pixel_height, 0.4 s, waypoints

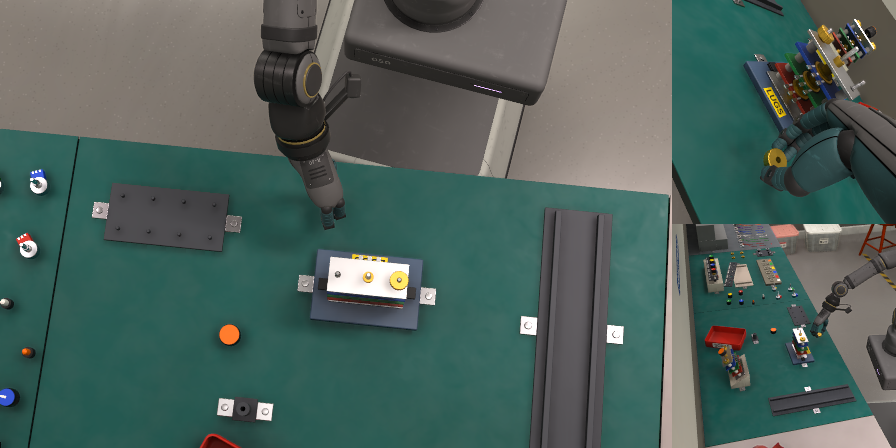R -24 1304 310, 0 100 -1, 29 0 -96, 16, tips 13 26 104, 17 56 105, 3 55 105. Base. Camera 1344, -1 98 21, 100 1 0

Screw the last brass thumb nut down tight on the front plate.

R327230123500479500485t501510497i500493498m500496499
